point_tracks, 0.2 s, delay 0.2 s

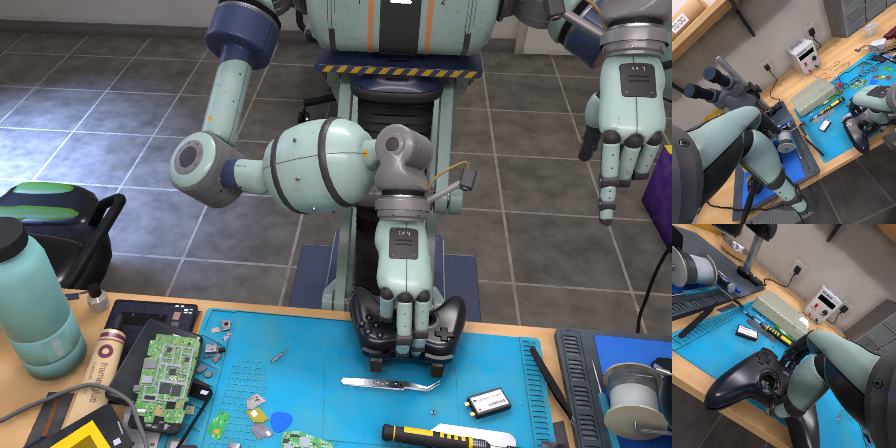R 91 129 761, 0 83 56, -7 56 -82, 57, tips 16 9 125, 24 81 125, 6 80 125, -10 43 56. L 293 -47 680, 1 76 65, 12 -65 75, 72, tips 15 12 123, 16 -105 124, 6 -44 74, -10 -40 66. Camera 1388, -1 -76 -65
0: (414.6, 249.4, 0.693)
1: (406.3, 305.1, 0.793)
2: (408.0, 348.1, 0.729)
3: (0.016, 0.009, 0.125)
4: (0.024, 0.081, 0.125)
5: (0.006, 0.080, 0.125)
6: (-0.010, 0.043, 0.056)
10: (627.4, 84.4, 0.602)
11: (587.1, 157.8, 0.715)
12: (604.1, 206.7, 0.646)
13: (0.015, 0.012, 0.123)
14: (0.016, -0.105, 0.124)
15: (0.006, -0.044, 0.074)
16: (-0.010, -0.040, 0.066)

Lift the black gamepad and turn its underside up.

0: (414.0, 255.8, 0.699)
1: (405.3, 313.7, 0.792)
2: (407.9, 348.6, 0.741)
3: (0.017, 0.050, 0.115)
4: (0.022, 0.059, 0.121)
5: (0.006, 0.060, 0.120)
10: (627.4, 85.4, 0.602)
11: (587.2, 158.6, 0.714)
12: (604.2, 207.6, 0.646)
14: (0.016, -0.106, 0.124)
15: (0.006, -0.043, 0.075)
16: (-0.010, -0.041, 0.066)
